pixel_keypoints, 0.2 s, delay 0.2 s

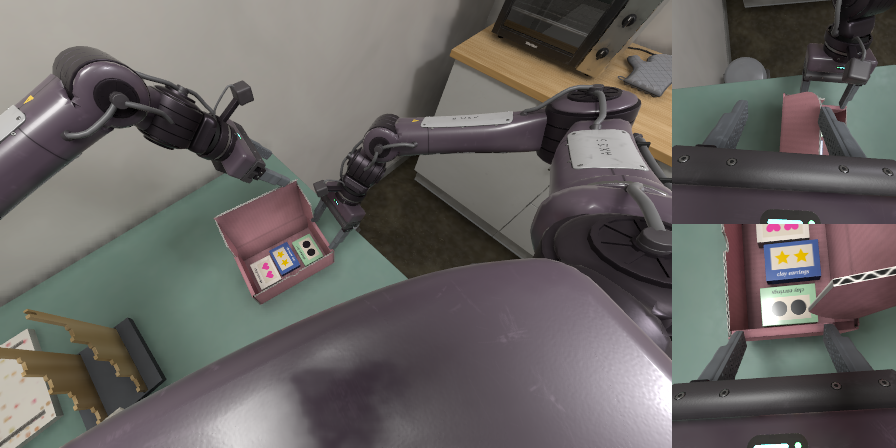R -29 17 694, -44 66 61, -52 -74 43, 81. L -127 -116 552, 49 14 86, 52 75 -41, 74. Base. Head -26 60. Camera 1515, 0 -50 -87

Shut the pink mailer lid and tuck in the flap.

R510465516499538516478491520 L408434484461476510441425484 B500500500
